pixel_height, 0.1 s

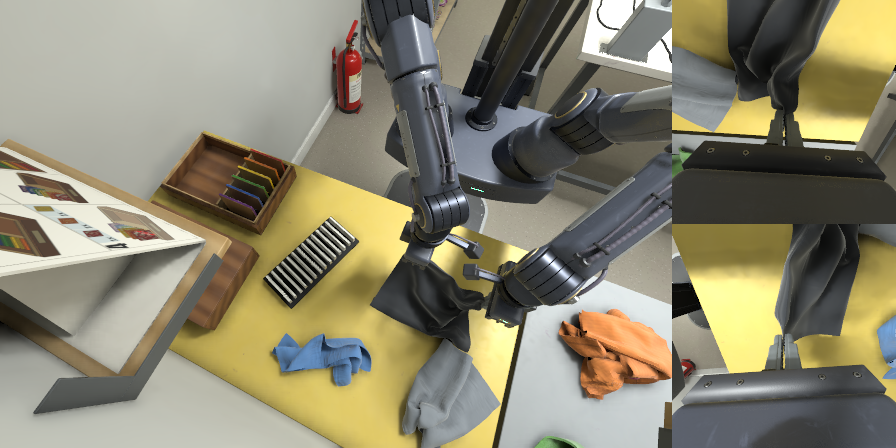R 153 690 238, 0 100 0, -43 0 -90, 3. L 300 700 128, 0 100 0, 43 0 90, 3. Base. Camera 801, -4 91 42, 100 4 0

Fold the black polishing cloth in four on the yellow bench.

R416249097500500500502 L487297089500500500502 B500500500
